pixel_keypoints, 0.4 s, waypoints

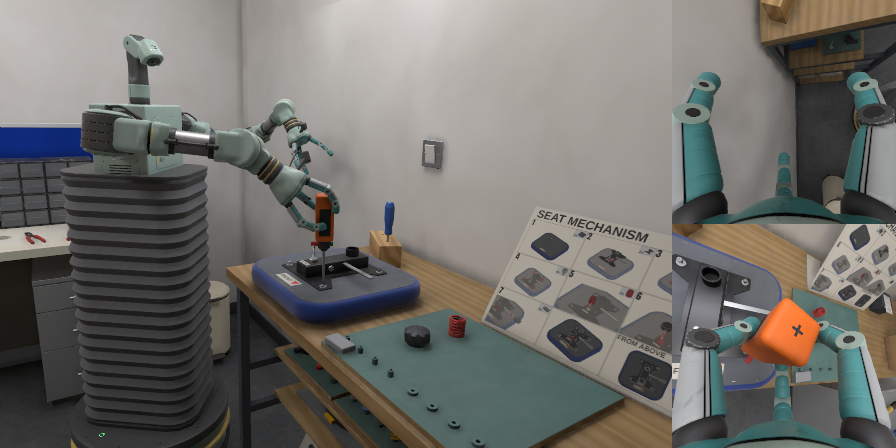R -21 -19 1094, 75 60 28, 22 17 -96, 44, tips 0 -38 147, 22 14 145, -24 10 146. L -94 -231 1819, 45 88 -14, -57 17 -80, 142, tips 0 82 147, 71 -41 147, -71 -41 147. Base. Camera 479, 3 -97 -24

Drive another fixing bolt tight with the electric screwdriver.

R449437491486481494493486508t501531488i487478489m505484494 L461368501461410500487406500 B500500500
